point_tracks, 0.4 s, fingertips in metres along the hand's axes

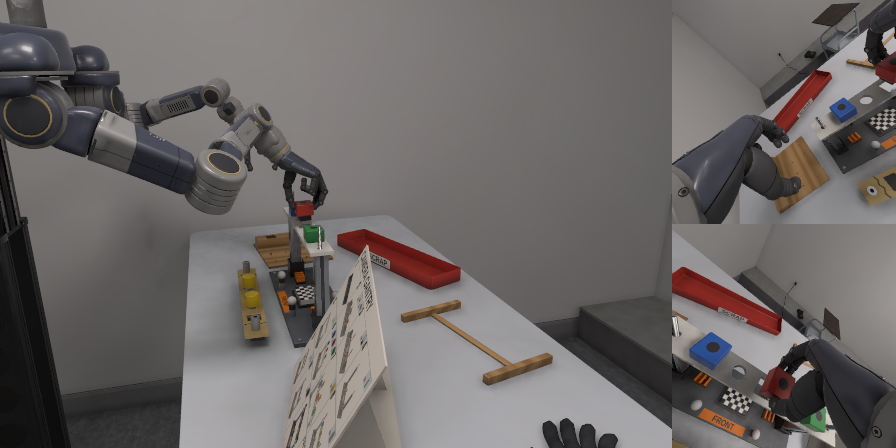R -77 -49 1286, 2 96 29, 97 -9 23, 37, tips 15 18 124, 24 70 125, 6 70 125, -10 43 56, -22 42 51. L -210 -166 1488, 2 96 28, -97 9 -23, 54, tips 15 -12 125, 24 -81 126, 6 -81 126, -10 -40 66, -22 -39 59. Base. Camera 1340, -2 -96 -29
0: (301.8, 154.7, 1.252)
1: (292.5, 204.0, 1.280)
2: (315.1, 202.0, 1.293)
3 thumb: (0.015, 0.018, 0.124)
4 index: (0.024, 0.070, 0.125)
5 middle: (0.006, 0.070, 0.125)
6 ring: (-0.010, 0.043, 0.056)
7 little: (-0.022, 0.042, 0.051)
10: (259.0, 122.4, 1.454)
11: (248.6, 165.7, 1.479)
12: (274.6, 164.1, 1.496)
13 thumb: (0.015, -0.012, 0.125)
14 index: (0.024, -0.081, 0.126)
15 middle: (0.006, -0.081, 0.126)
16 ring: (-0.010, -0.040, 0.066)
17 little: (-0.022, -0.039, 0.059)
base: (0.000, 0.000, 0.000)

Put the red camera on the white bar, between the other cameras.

0: (303.0, 165.2, 1.262)
1: (296.4, 213.6, 1.291)
2: (313.0, 212.2, 1.301)
3 thumb: (0.016, 0.036, 0.121)
4 index: (0.023, 0.062, 0.123)
5 middle: (0.006, 0.061, 0.122)
6 ring: (-0.010, 0.044, 0.055)
7 little: (-0.021, 0.041, 0.051)
10: (259.1, 122.4, 1.454)
11: (248.6, 165.7, 1.479)
12: (274.6, 164.1, 1.496)
14 index: (0.023, -0.081, 0.126)
17 little: (-0.021, -0.039, 0.058)
